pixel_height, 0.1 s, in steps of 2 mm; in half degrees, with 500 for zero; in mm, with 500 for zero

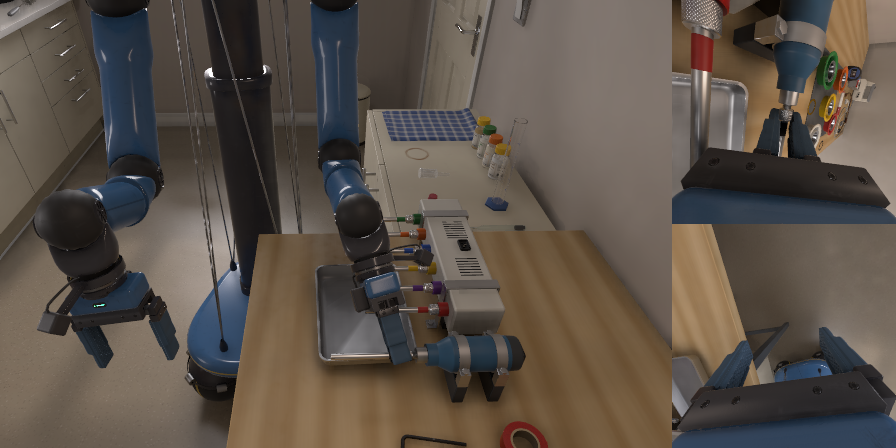R -285 564 400, 18 97 -18, -98 18 -2, 94. L 106 586 416, 28 65 -70, 2 -74 -67, 17. Camera 1520, 1 62 78, 100 -1 0

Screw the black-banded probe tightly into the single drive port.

L398352467504500500483
